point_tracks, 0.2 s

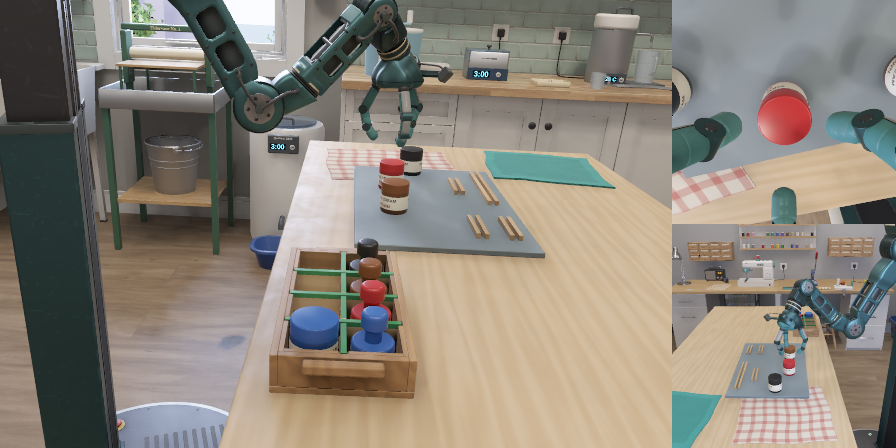R 114 -176 1180, -2 93 35, -73 23 -65, 64, tips 0 -40 152, 35 20 153, -35 20 152. Base. Camera 1251, 4 -93 -35
0: (396.5, 70.9, 1.137)
1: (406.9, 130.6, 1.207)
2: (378.5, 136.3, 1.152)
3: (0.000, -0.040, 0.152)
4: (0.035, 0.020, 0.153)
5: (-0.035, 0.020, 0.152)
base: (0.000, 0.000, 0.000)

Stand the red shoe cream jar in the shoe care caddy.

0: (396.3, 79.2, 1.148)
1: (405.4, 138.1, 1.218)
2: (377.6, 143.6, 1.162)
5: (-0.034, 0.020, 0.152)
